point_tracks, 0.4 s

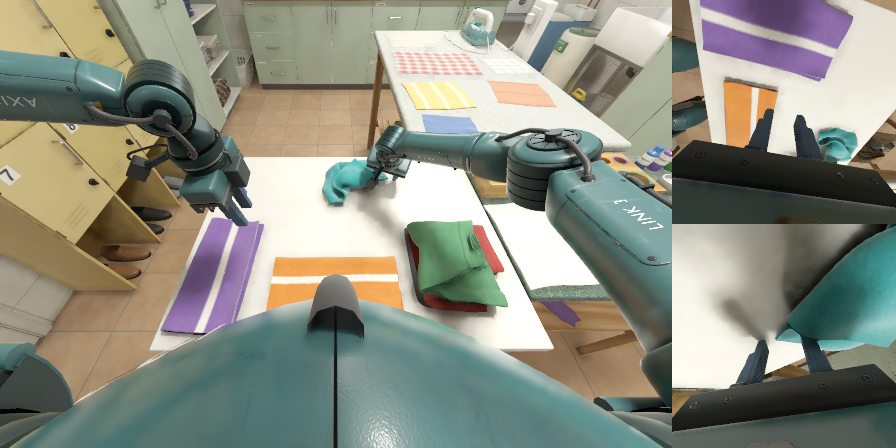R 155 -154 757, 13 13 98, -92 -34 17, 45. L -168 -23 442, 10 54 84, 0 -84 54, 30. Base. Head 0 52. Camera 1335, 0 -62 -78
0: (388.3, 157.9, 0.639)
1: (395.4, 176.2, 0.751)
2: (375.0, 169.7, 0.762)
10: (205.2, 160.0, 0.341)
11: (244.1, 199.4, 0.455)
12: (238.4, 221.8, 0.428)
base: (0.000, 0.000, 0.000)
head: (-0.001, 0.901)

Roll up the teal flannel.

0: (386.3, 158.0, 0.642)
1: (390.3, 175.7, 0.756)
2: (375.0, 170.4, 0.764)
10: (205.5, 159.8, 0.342)
11: (244.3, 199.2, 0.455)
12: (238.6, 221.6, 0.429)
